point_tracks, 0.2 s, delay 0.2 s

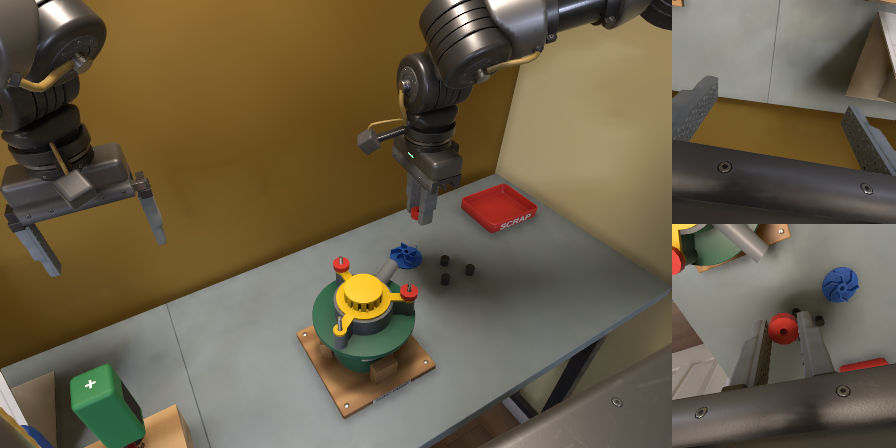R 130 -21 672, 4 77 64, -38 -58 72, 25. L -276 29 518, 4 76 65, -91 29 -29, 110. Camera 1432, -4 -76 -65
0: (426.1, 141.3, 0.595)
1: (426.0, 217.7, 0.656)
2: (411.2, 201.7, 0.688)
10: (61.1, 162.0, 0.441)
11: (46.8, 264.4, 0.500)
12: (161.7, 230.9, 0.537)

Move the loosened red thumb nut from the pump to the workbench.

0: (430.8, 180.5, 0.671)
1: (423.0, 241.4, 0.741)
2: (424.7, 233.7, 0.756)
10: (60.5, 162.4, 0.441)
11: (46.3, 264.7, 0.499)
12: (161.2, 231.2, 0.537)
